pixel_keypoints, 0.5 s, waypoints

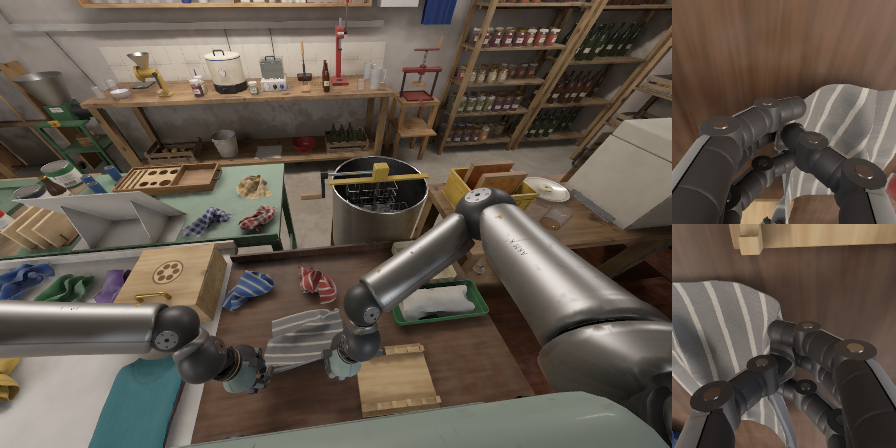R 0 374 608, -21 64 74, 12 76 -63, 0, tips 0 -3 145, 23 -2 144, 0 12 149, -23 -4 144. L -196 390 589, 20 61 76, -12 -76 64, 0, tips 0 7 145, 23 5 144, 0 -10 149, -23 4 144. Base. Camera 778, 0 -69 -73

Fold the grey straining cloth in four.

R512727468500727476501741476t500511494i500500501m500488496r500500500 L400751467426740480425761472t500489495i500500500m500513495r500500500 B500500500
